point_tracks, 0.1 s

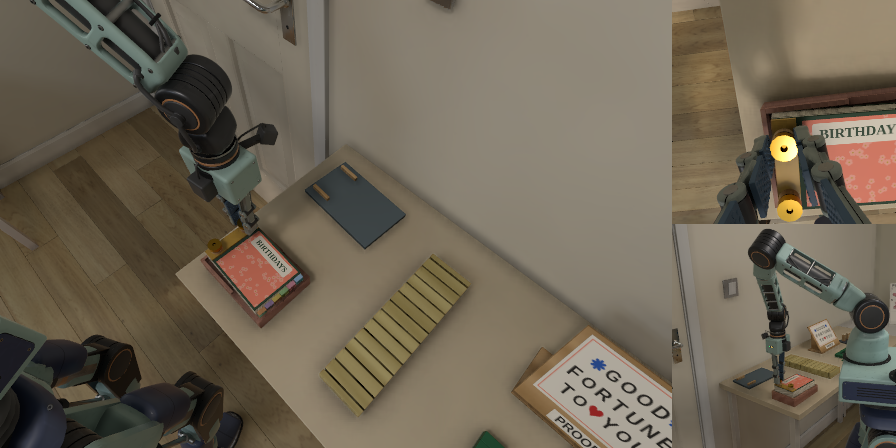R -168 -8 676, -2 50 87, 80 52 -28, 22. Base. Camera 676, 2 -52 -86
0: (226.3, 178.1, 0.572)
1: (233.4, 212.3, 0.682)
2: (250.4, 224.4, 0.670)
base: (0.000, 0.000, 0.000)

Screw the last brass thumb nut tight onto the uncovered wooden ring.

0: (226.3, 178.3, 0.572)
1: (231.1, 210.9, 0.683)
2: (252.7, 226.2, 0.668)
